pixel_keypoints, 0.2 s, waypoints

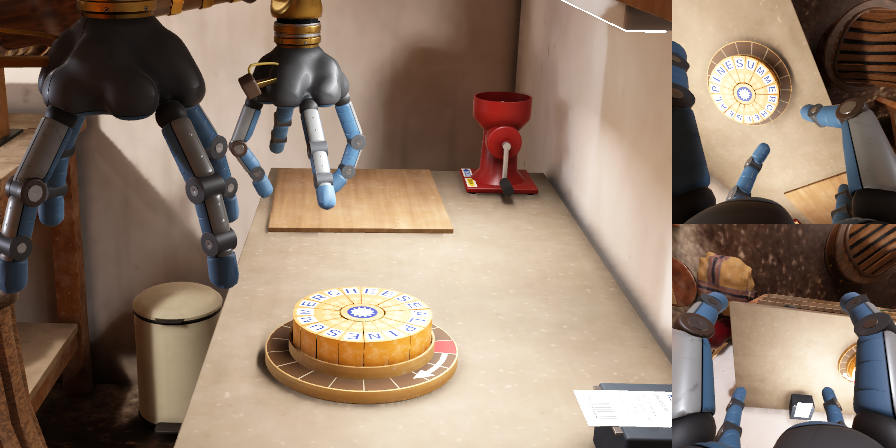R -170 9 804, -1 95 32, 64 -23 73, 195, tips 0 -110 179, 109 0 179, 0 109 179, -109 0 179. L -48 -55 1287, 0 95 30, -97 8 -25, 71, tips 0 45 179, 145 0 158, 0 -45 179, -146 0 158. Base. Camera 573, 1 -95 -31

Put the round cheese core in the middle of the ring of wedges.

R287301500181566500388472500r500500500 L446286510412422510482416511t500500500i500500500m500500500r501500500 B500500500
